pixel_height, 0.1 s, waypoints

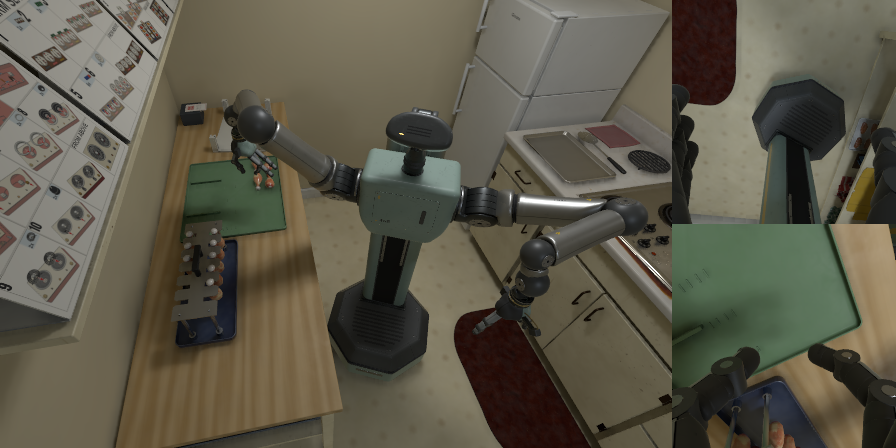R -330 883 1090, 4 100 -3, 98 -5 -21, 35, tips 0 -27 145, 23 103 129, 0 25 146, -23 102 129. L 505 975 490, 0 100 0, -97 0 -25, 126, tips 0 76 145, 23 -74 147, 0 -74 147, -23 -74 147. Base. Camera 1106, 1 74 68, 100 -1 0

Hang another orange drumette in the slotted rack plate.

R258159222501472500501t500500500i500500500m500500500r500500501 L498324131500501500500 B499499500
